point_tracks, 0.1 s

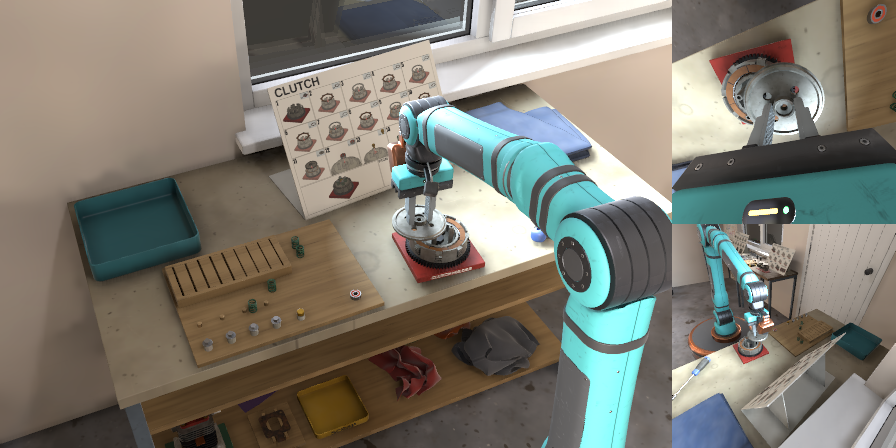R 168 -16 1537, 1 76 65, -95 21 -22, 28. Camera 1103, -2 -76 -65
0: (422.0, 166.6, 1.459)
1: (429.6, 212.5, 1.542)
2: (407.4, 217.4, 1.531)

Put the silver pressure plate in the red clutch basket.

0: (442.3, 163.7, 1.470)
1: (442.9, 210.7, 1.550)
2: (433.7, 212.8, 1.545)
